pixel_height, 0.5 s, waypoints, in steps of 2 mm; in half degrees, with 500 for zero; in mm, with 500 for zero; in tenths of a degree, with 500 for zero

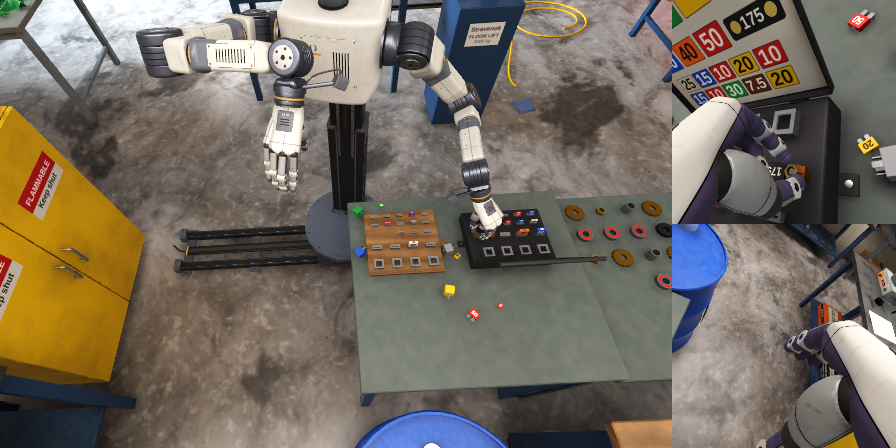R -111 639 524, 0 100 0, -22 0 -98, 96, tips 15 -12 123, 21 106 124, 4 106 125, -13 107 122, -28 104 102. L 419 1062 575, 0 100 0, -55 0 83, 3, tips 17 -34 124, 16 -61 125, 6 -44 69, -9 -40 61, -21 -40 55. Base. Camera 2019, -3 86 50, 100 4 0

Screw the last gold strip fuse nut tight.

R297165690 L476232477500450499501t498501500i499497501m500500504r500500504l500500504 B500500500
